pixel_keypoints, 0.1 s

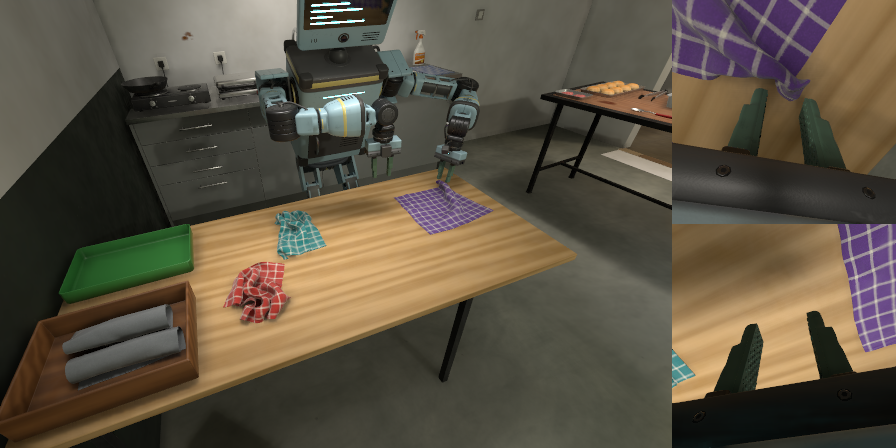R 158 -177 1112, 5 81 59, 98 -14 12, 40. L 440 -189 1313, -10 86 50, -63 -44 63, 30. Base. Camera 681, -4 -81 -59

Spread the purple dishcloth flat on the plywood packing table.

R546373500 L615381491602420493611427492 B500500500
